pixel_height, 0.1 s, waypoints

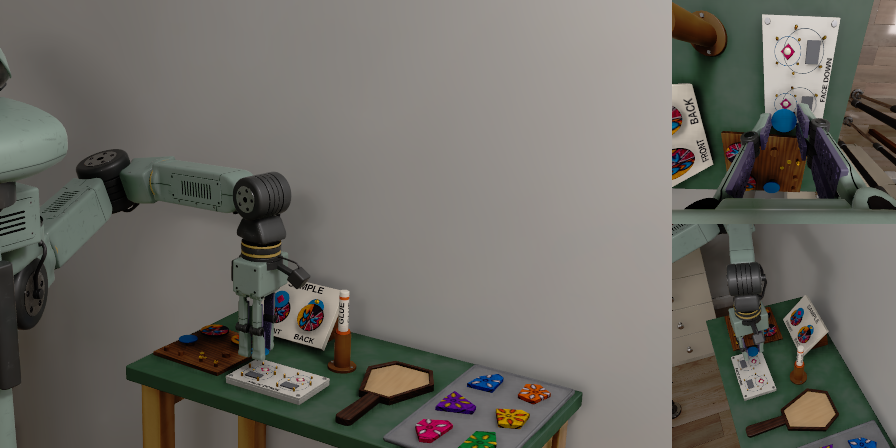R -102 702 1666, -1 100 0, -50 0 -87, 32. Camera 757, 1 29 96, 100 -3 0

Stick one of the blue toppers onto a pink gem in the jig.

R264350045499503499498
